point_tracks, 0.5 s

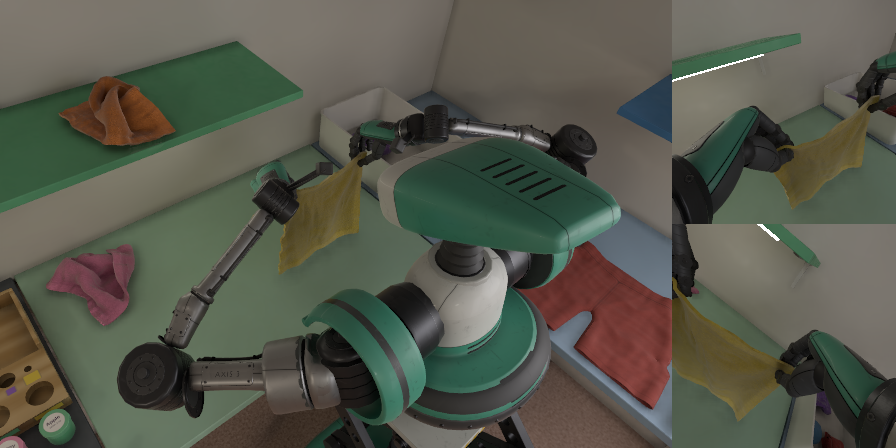R 56 -149 1180, -33 59 74, -73 -65 21, 1, tips 17 42 122, 21 58 125, 4 57 125, -12 54 122, -28 56 109. L -96 -68 1072, 22 31 93, 48 79 -38, 0, tips 15 -38 125, 21 -51 126, 4 -49 126, -13 -47 122, -28 -49 109. Base. Camera 1015, 9 -68 -72
0: (378.8, 121.7, 1.092)
1: (362.1, 162.3, 1.178)
2: (355.6, 156.8, 1.182)
3: (0.017, 0.042, 0.122)
4: (0.021, 0.058, 0.125)
5: (0.004, 0.057, 0.125)
6: (-0.012, 0.054, 0.122)
7: (-0.028, 0.056, 0.109)
10: (270.9, 168.1, 0.961)
11: (292.2, 194.5, 1.068)
12: (288.1, 187.3, 1.075)
13: (0.015, -0.038, 0.125)
14: (0.021, -0.051, 0.126)
15: (0.004, -0.049, 0.126)
16: (-0.013, -0.047, 0.122)
17: (-0.028, -0.049, 0.109)
base: (0.000, 0.000, 0.000)

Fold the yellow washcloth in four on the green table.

0: (378.8, 122.0, 1.092)
1: (362.0, 162.5, 1.178)
2: (355.7, 157.1, 1.183)
3: (0.017, 0.052, 0.118)
4: (0.020, 0.050, 0.122)
5: (0.004, 0.054, 0.123)
10: (270.3, 167.8, 0.960)
11: (292.1, 194.3, 1.068)
12: (288.0, 187.1, 1.075)
13: (0.017, -0.056, 0.117)
14: (0.020, -0.039, 0.122)
15: (0.005, -0.044, 0.123)
16: (-0.013, -0.048, 0.122)
